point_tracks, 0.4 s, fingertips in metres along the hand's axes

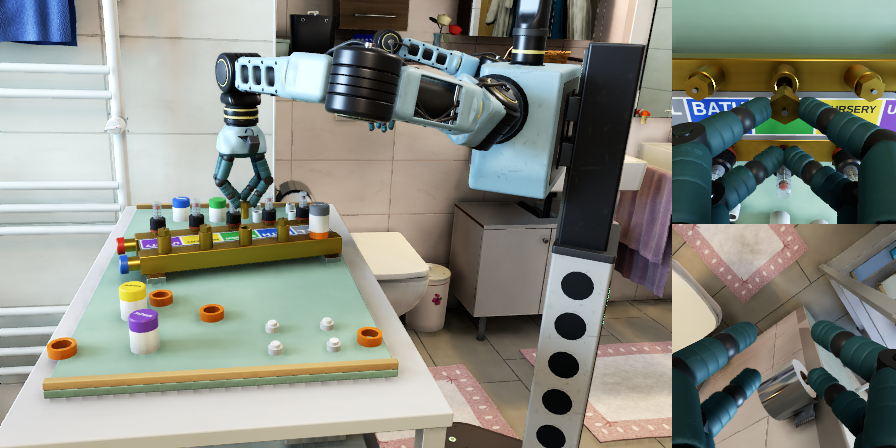R 127 -274 1643, -4 95 31, -45 26 -86, 34, tips 18 -25 131, 19 25 131, -19 25 131, -19 -24 131. L -169 -47 1074, -3 95 31, -93 9 -36, 13, tips 19 15 130, 19 -14 131, -19 -7 128, -19 6 128. Base. Camera 432, 4 -95 -31
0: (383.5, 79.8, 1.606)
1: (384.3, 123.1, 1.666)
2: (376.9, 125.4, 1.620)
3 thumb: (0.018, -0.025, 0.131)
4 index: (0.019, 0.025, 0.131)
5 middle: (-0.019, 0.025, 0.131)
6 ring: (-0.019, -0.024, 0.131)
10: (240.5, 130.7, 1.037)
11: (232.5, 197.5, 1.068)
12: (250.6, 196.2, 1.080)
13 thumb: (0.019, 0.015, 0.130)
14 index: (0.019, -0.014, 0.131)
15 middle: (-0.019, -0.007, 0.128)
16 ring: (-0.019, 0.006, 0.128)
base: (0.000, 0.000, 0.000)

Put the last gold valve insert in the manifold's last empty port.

0: (383.6, 79.9, 1.606)
1: (384.4, 123.2, 1.666)
2: (377.0, 125.4, 1.620)
5 middle: (-0.019, 0.024, 0.131)
10: (240.8, 135.6, 1.039)
11: (235.9, 201.9, 1.072)
12: (247.0, 201.1, 1.080)
13 thumb: (0.019, 0.008, 0.128)
14 index: (0.019, -0.002, 0.126)
15 middle: (-0.019, -0.002, 0.126)
16 ring: (-0.019, 0.003, 0.126)
